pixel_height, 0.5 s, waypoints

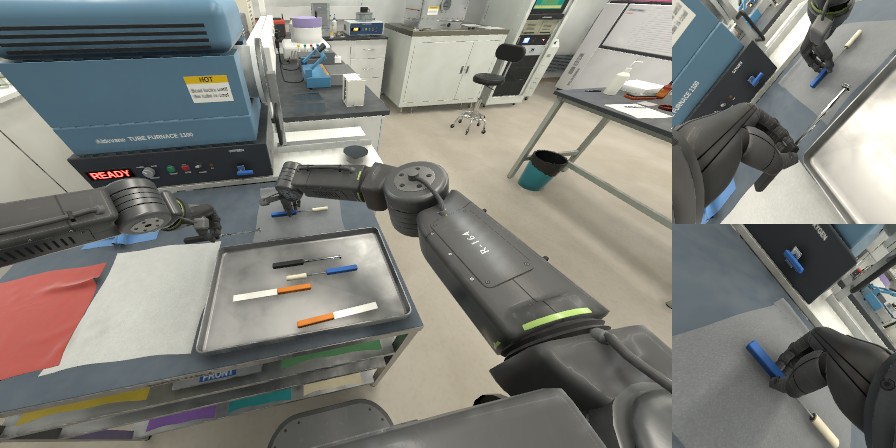R -150 487 524, 0 100 0, -39 0 92, 8, tips 13 26 105, 18 48 105, 3 45 105, -11 43 103, -23 43 92. L -296 412 359, 1 100 0, 0 0 -100, 8, tips 13 -27 104, 18 -49 105, 4 -46 105, -10 -44 103, -23 -44 92. Base. Camera 503, 0 72 69, 100 0 0

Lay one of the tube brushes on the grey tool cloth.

R288210016500500500504t500498500i500503500m500502500r500502500l500502500 L213233091500500500492t499486495i500506498m500507496r501502499l500499500 B500500500
